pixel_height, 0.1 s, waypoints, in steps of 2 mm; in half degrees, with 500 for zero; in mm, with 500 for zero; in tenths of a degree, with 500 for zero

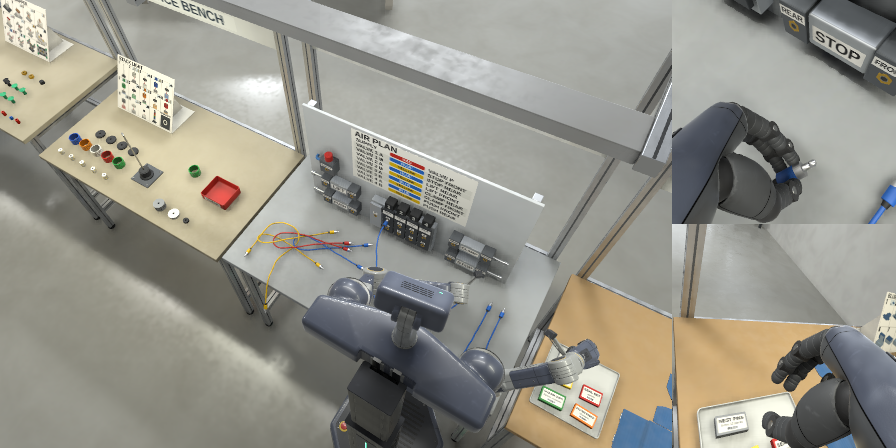R 692 1647 546, 11 94 31, 92 -21 33, 27, tips 15 26 125, 23 68 125, 6 68 125, -10 40 66, -21 39 60. L 382 1823 811, 45 89 -12, 48 -35 -80, 9, tips 15 -35 124, 24 -59 125, 7 -59 125, -10 -43 56, -22 -42 51. Base. Camera 2748, -5 84 54, 100 6 0

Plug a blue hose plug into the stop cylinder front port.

R575349550500500500499t500499500i500500500m500500500r500500500l500500500 L469290461493456485491t504478491i498511496m498513493r500500500l500500500 B499501500
